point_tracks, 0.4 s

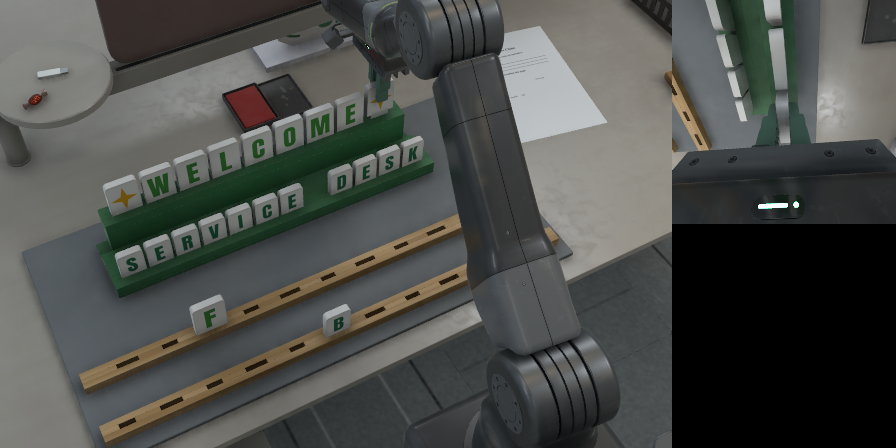R 73 -228 1545, 0 62 78, -46 -69 55, 11. Base. Camera 1223, 0 -62 -78
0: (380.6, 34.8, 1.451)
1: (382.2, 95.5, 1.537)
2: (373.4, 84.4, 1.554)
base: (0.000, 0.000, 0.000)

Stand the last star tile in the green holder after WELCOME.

0: (380.1, 40.0, 1.459)
1: (380.2, 98.1, 1.548)
2: (374.6, 91.0, 1.559)
